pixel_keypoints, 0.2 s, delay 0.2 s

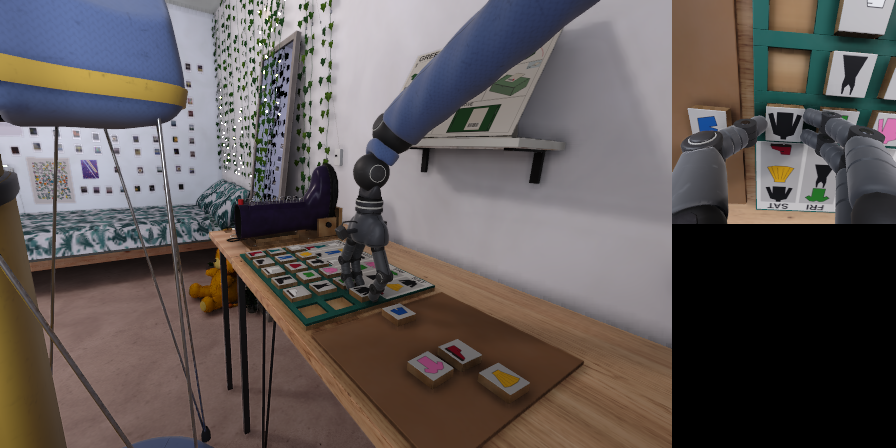R 66 146 714, -3 97 24, -54 -22 81, 44, tips 0 -33 176, 15 34 177, -15 33 178. Camera 1083, 4 -97 -23

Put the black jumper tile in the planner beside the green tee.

R530518500537601496518583504t500498500i500502500m500502500
